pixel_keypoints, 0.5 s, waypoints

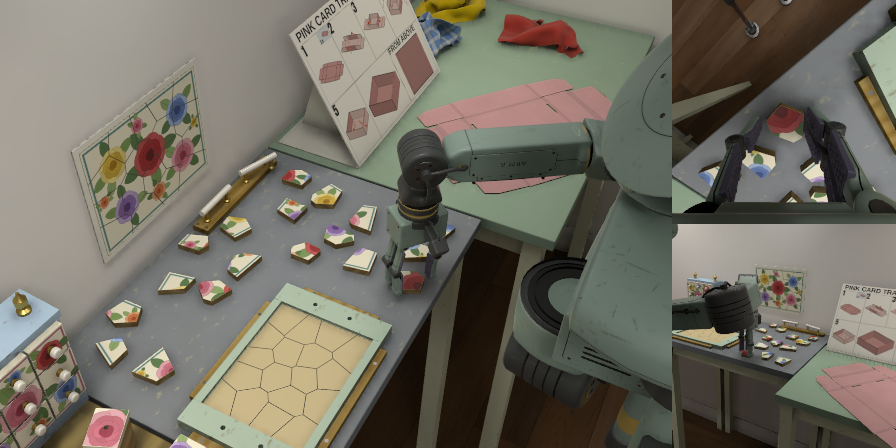R 130 85 1313, 1 74 67, -92 26 -28, 56. Base. Camera 976, -1 -74 -67

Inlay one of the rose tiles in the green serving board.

R579496501591567499558581502 B500500500
